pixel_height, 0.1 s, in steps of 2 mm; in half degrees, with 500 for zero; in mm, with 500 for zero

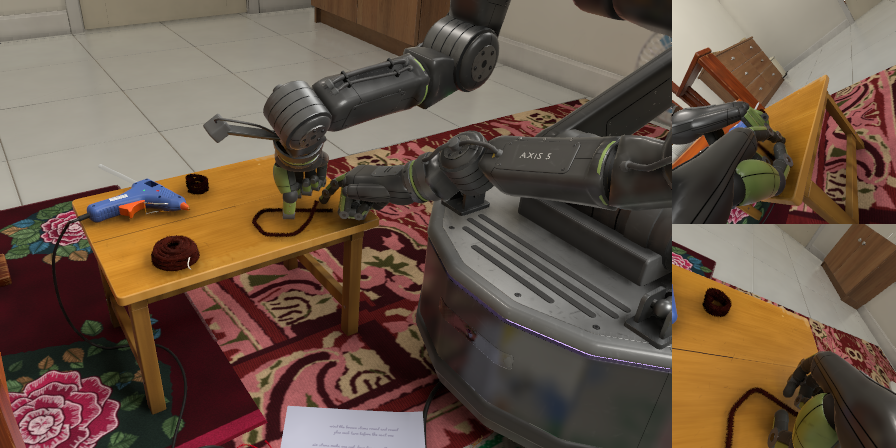R -60 467 795, -1 100 0, -2 0 100, 7, tips 18 31 106, 18 63 107, 6 43 74, -10 40 66, -21 39 60. L 37 484 788, -31 94 15, 84 35 -43, 0, tips 33 -78 95, 29 -109 121, 5 -40 64, -10 -37 59, -22 -37 55. Camera 711, 1 52 85, 100 -2 0

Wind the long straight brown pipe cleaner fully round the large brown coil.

R289212120500498500499t500500500i500500500m500500500r500500500l500500500 L353223113500500500500t499501500i500501501m500500500r500500500l500500500
